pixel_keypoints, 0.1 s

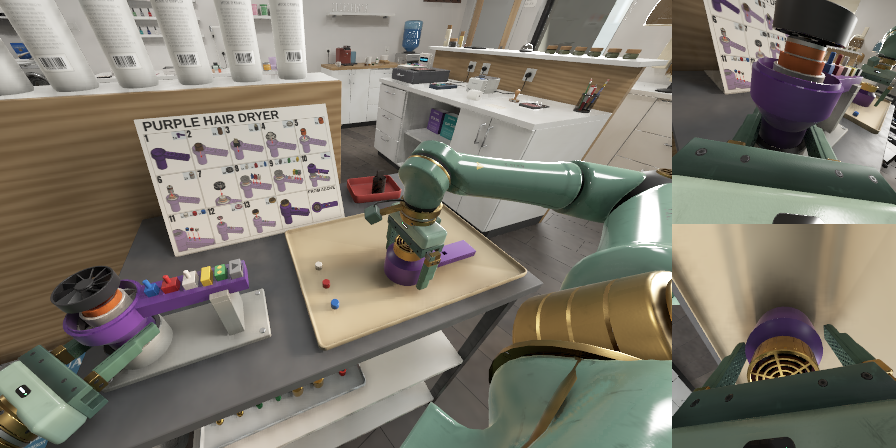R 146 81 507, 0 79 62, -35 -58 74, 106. L -302 151 360, 41 -50 76, 91 26 -32, 53. Base. Head -42 39. Camera 409, 0 -78 -62

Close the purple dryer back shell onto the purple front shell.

R580487502581580527557535479 L187780503313663508286638499 B500500500 E501500
